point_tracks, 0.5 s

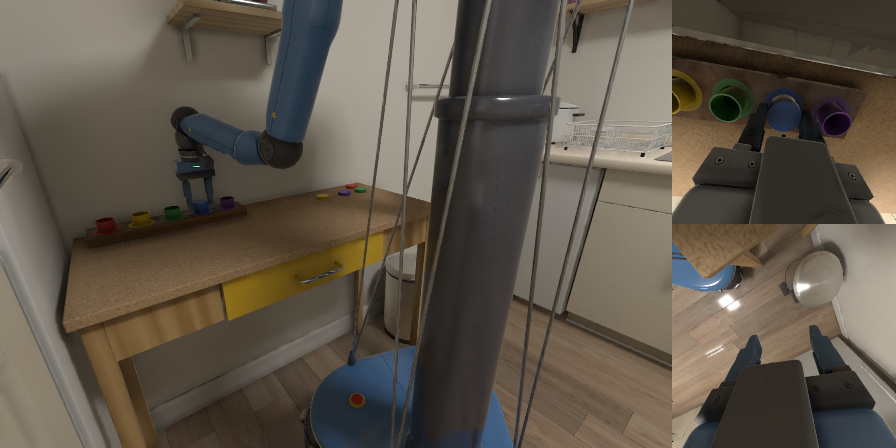R 410 -159 1122, -2 90 44, -30 -43 85, 70. L -400 -69 925, -3 91 42, 81 -22 54, 47. Base. Camera 1078, -2 -93 -36
0: (456.2, 144.7, 1.069)
1: (458.0, 182.5, 1.083)
2: (442.4, 174.8, 1.160)
10: (192.5, 159.0, 0.875)
11: (210.7, 197.5, 0.943)
12: (186.9, 201.6, 0.907)
base: (0.000, 0.000, 0.000)

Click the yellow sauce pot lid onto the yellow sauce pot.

0: (456.1, 144.7, 1.069)
1: (457.9, 182.6, 1.084)
2: (442.3, 174.9, 1.160)
10: (192.5, 159.4, 0.875)
11: (212.9, 197.5, 0.947)
12: (184.6, 202.4, 0.904)
